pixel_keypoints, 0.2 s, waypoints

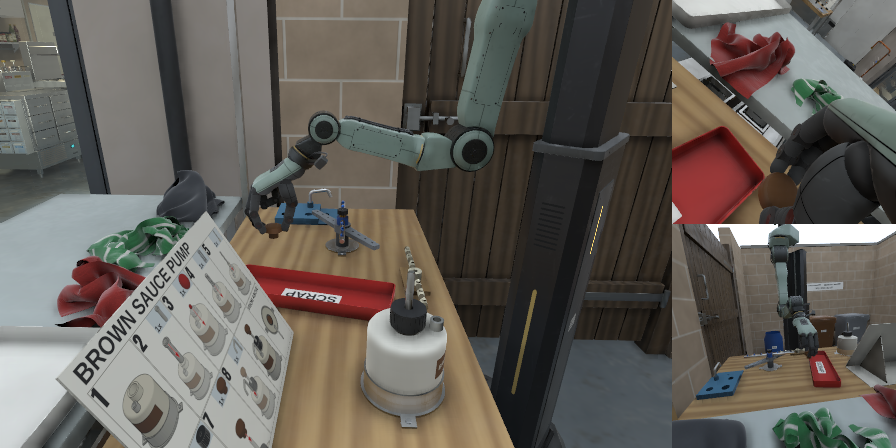R -152 2 1016, -1 93 38, -100 2 -9, 33, tips 20 30 148, 31 81 150, 8 82 150, -14 52 67. Base. Camera 531, 1 -93 -38

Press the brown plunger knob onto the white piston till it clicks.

R444424455454498456438498457t503535489i498483495m500482494r500500500 B500500500
